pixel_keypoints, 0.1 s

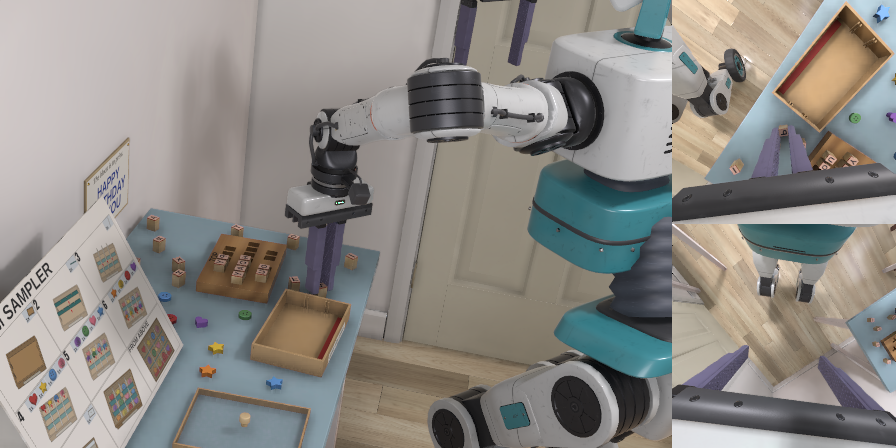R 275 -295 1804, -12 88 45, -80 18 -57, 128. L -25 92 1562, -12 89 45, -82 17 -55, 16. Base. Camera 817, 12 -88 -45

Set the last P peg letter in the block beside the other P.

R662159500 L492481499477585502488581496 B500500500
